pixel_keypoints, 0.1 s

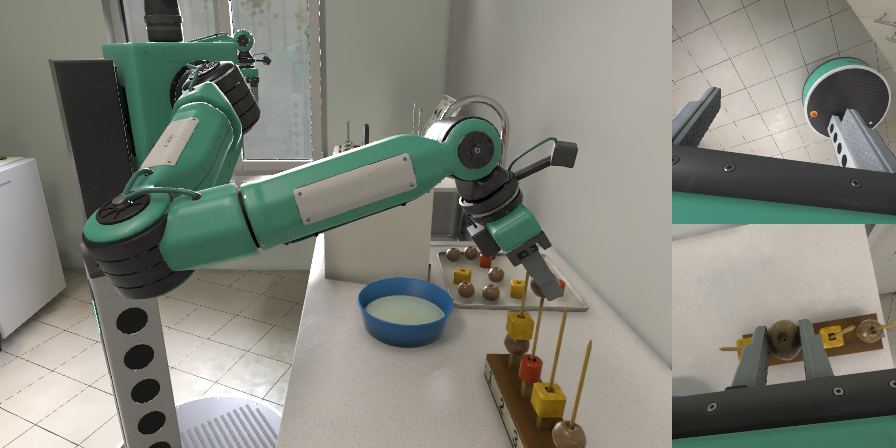R 264 73 587, 58 77 26, -4 35 -93, 27. L -312 -428 1659, 1 93 36, 55 29 -78, 110. Base. Camera 1409, -1 -93 -36

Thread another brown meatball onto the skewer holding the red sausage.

R660475499701573497713598504 L409267500420322500405317500 B500500500
